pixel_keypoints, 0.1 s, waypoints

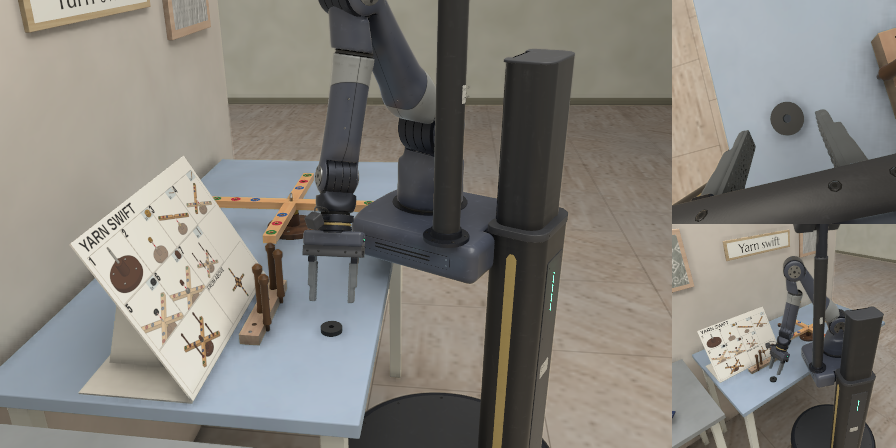R -7 134 1221, -4 100 -4, -99 -3 17, 61. Base. Camera 670, -4 -92 -39

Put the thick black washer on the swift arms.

R498511501517608500473604501 B500500500
